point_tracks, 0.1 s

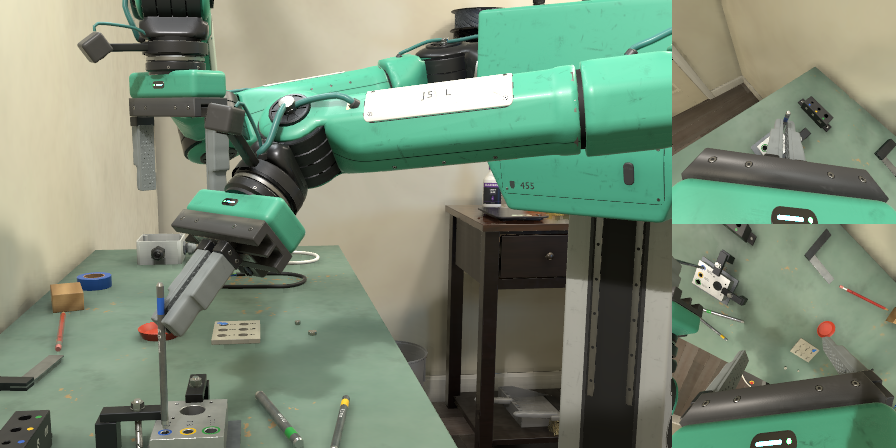R -173 -45 815, 0 99 16, -78 -10 62, 110. L -134 77 607, -49 75 -44, -75 -10 66, 5. Camera 299, 0 -99 -16
0: (175.1, 71.7, 0.796)
1: (218.9, 186.0, 0.774)
2: (143.0, 178.6, 0.855)
10: (251.8, 208.0, 0.660)
11: (164.2, 313.0, 0.615)
12: (182.1, 318.5, 0.599)

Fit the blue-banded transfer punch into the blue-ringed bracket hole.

0: (175.3, 71.7, 0.796)
1: (218.9, 186.1, 0.774)
2: (142.9, 178.5, 0.855)
10: (251.1, 209.5, 0.660)
11: (165.2, 315.1, 0.614)
12: (179.7, 319.5, 0.601)
